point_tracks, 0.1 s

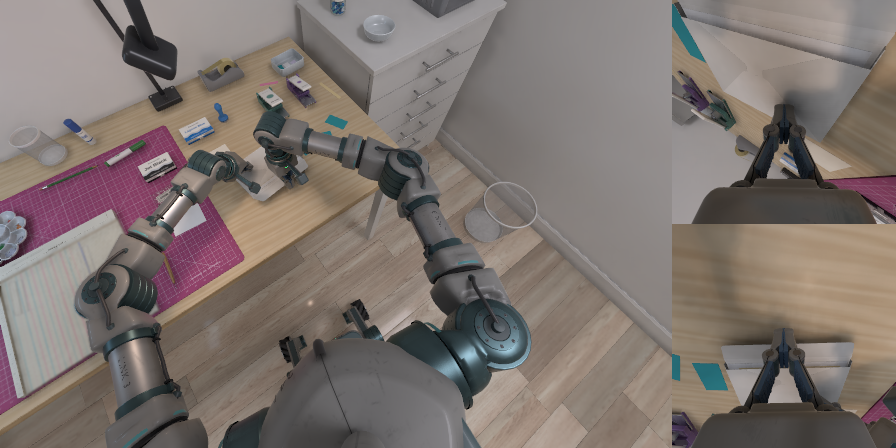R -143 -125 825, 3 42 91, -72 64 -27, 0. L -281 -182 852, 12 -22 97, -64 73 24, 0. Base. Camera 737, 0 -39 -92
0: (279.7, 157.0, 0.716)
1: (290.8, 180.2, 0.828)
2: (285.8, 184.1, 0.822)
10: (227.2, 166.1, 0.736)
11: (244.6, 168.0, 0.855)
12: (248.2, 163.1, 0.850)
base: (0.000, 0.000, 0.000)

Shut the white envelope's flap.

0: (278.6, 154.5, 0.708)
1: (289.0, 177.4, 0.821)
2: (283.9, 181.4, 0.815)
10: (228.0, 166.7, 0.739)
11: (245.3, 168.9, 0.858)
12: (248.8, 164.0, 0.853)
